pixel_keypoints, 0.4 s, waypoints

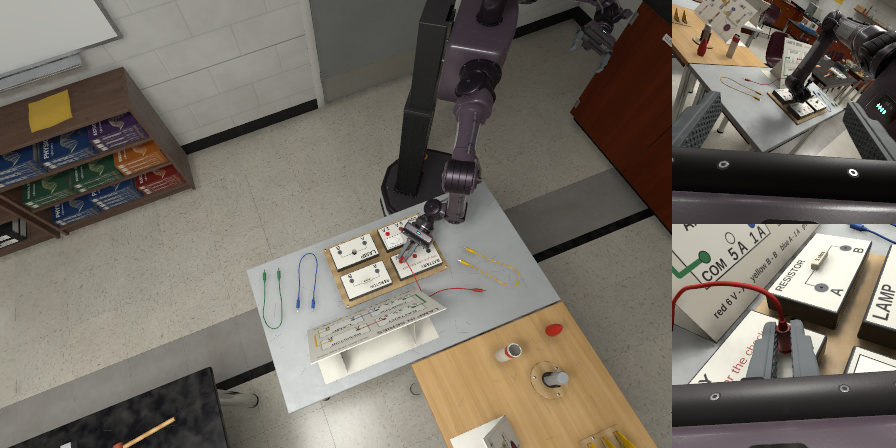R 241 122 1442, -55 83 9, -77 -54 33, 11. L 852 -564 1350, -51 82 -26, -82 -56 -14, 110. Base. Camera 1437, -8 -43 -90

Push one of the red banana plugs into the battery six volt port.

R584509503568551504563547501 L760215500734233500762268500 B500500500
